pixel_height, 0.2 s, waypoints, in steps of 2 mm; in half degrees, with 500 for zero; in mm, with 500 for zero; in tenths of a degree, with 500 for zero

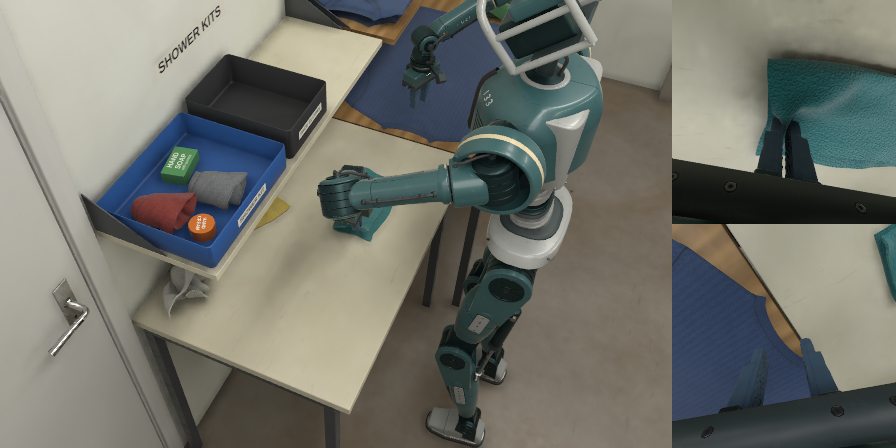R 231 1317 1613, 0 100 -1, -70 -1 -71, 34. L 44 1446 1247, 7 99 12, 42 -13 90, 5. Base. Camera 2255, -1 76 65, 100 1 0

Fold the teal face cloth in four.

R418100469499501501500 L356223405500500500529 B500500500
